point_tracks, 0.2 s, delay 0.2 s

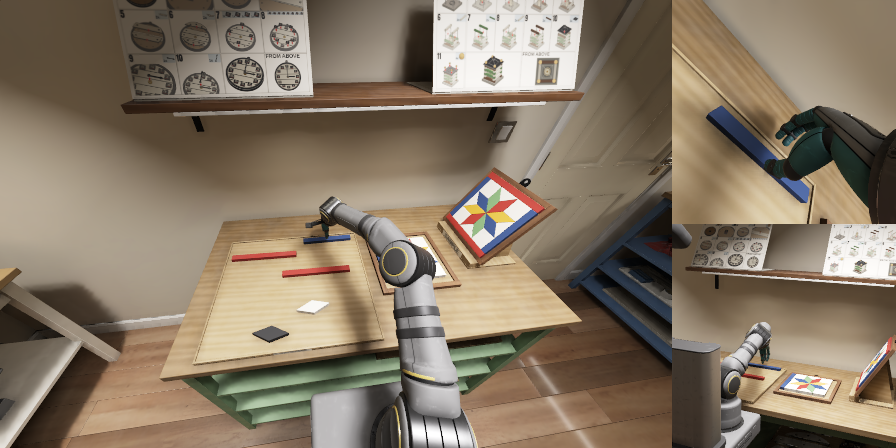R -39 33 888, 0 77 64, -13 -63 76, 31, tips 13 18 104, 20 61 105, 5 61 105. Base. Camera 646, 0 -77 -64
0: (324.4, 206.7, 0.811)
1: (325.9, 235.7, 0.869)
2: (324.6, 227.2, 0.908)
3: (0.013, 0.018, 0.104)
4: (0.020, 0.061, 0.105)
5: (0.005, 0.061, 0.105)
base: (0.000, 0.000, 0.000)

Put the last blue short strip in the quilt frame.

0: (325.4, 212.8, 0.825)
1: (326.7, 240.3, 0.886)
2: (325.6, 233.0, 0.918)
3: (0.013, 0.023, 0.104)
4: (0.020, 0.056, 0.105)
5: (0.005, 0.057, 0.105)
